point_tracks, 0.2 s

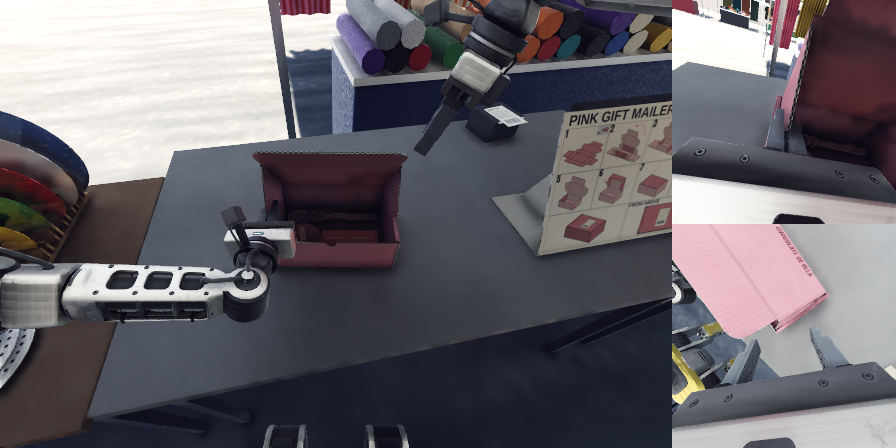R 146 -138 424, -35 63 70, 41 -57 71, 69. L -129 -34 542, -1 -64 77, 100 -2 -1, 2. Base. Head 0 50. Camera 517, 0 -64 -77
0: (483.1, 54.7, 0.340)
1: (422.5, 145.9, 0.392)
2: (431.7, 126.8, 0.456)
10: (258.7, 248.6, 0.450)
11: (276.6, 206.1, 0.542)
12: (265.6, 206.4, 0.542)
base: (0.000, 0.000, 0.000)
head: (0.001, 0.874)

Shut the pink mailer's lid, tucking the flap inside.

0: (436.9, 42.8, 0.346)
1: (388.9, 138.6, 0.390)
2: (394.7, 117.0, 0.462)
10: (258.9, 249.1, 0.450)
11: (276.1, 206.1, 0.542)
12: (266.1, 206.4, 0.542)
